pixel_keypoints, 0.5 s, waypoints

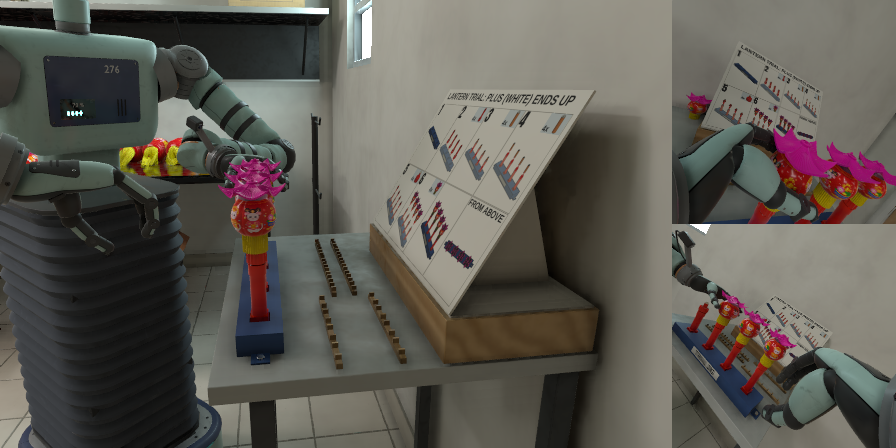R -227 11 505, 26 76 60, 86 -47 22, 30, tips 13 18 105, 18 60 105, 4 61 105. L -133 -67 780, 20 53 -83, -98 8 -19, 74, tips 13 4 105, 18 -83 106, 3 -83 106. Base. Camera 1107, 0 -96 -28

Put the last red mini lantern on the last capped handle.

R221370499269530500309500499t500499500i500499500m500500500 L418383544396424549447420550t500498500i500502500m501502500
